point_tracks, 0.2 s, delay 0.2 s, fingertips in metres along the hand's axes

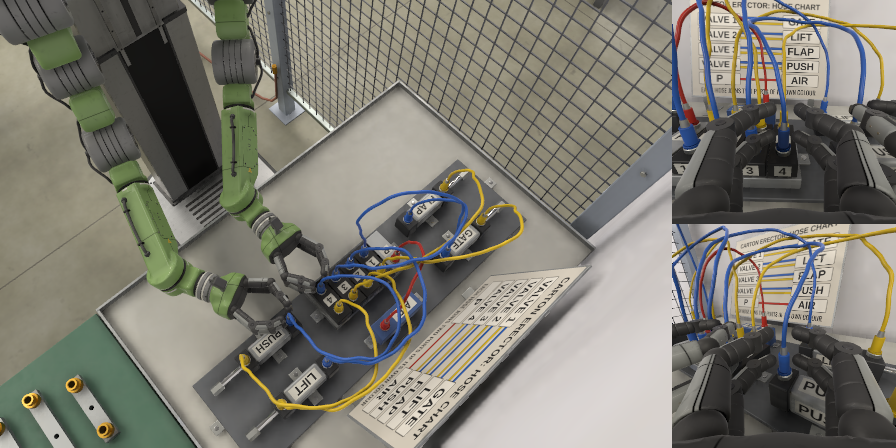R -108 181 1071, 94 31 -14, -34 86 -38, 19, tips 18 -18 146, 18 16 146, -18 17 146, -18 -17 146. L -40 114 1103, 68 67 -30, -74 61 -29, 18, tips 18 18 146, 18 -16 146, -18 -17 146, -18 18 146. Base. Camera 1159, 1 -40 -91
0: (227.1, 293.2, 1.088)
1: (284.9, 303.8, 1.078)
2: (277.6, 321.5, 1.064)
3 thumb: (0.018, -0.018, 0.146)
4 index: (0.018, 0.016, 0.146)
5 middle: (-0.018, 0.017, 0.146)
6 ring: (-0.018, -0.017, 0.146)
10: (278.6, 238.9, 1.140)
11: (308.9, 284.0, 1.098)
12: (322.7, 272.2, 1.109)
13 thumb: (0.018, 0.018, 0.146)
14 index: (0.018, -0.016, 0.146)
15 middle: (-0.018, -0.017, 0.146)
16 ring: (-0.018, 0.018, 0.146)
base: (0.000, 0.000, 0.000)

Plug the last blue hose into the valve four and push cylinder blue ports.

0: (191.3, 276.4, 1.099)
1: (248.7, 284.6, 1.087)
2: (239.9, 304.7, 1.070)
3 thumb: (0.018, -0.021, 0.147)
4 index: (0.018, 0.020, 0.147)
5 middle: (-0.018, 0.020, 0.147)
6 ring: (-0.018, -0.020, 0.147)
10: (257.6, 213.3, 1.160)
11: (285.3, 257.0, 1.114)
12: (301.2, 243.9, 1.127)
13 thumb: (0.018, 0.020, 0.146)
14 index: (0.018, -0.020, 0.146)
15 middle: (-0.018, -0.020, 0.146)
16 ring: (-0.018, 0.021, 0.147)
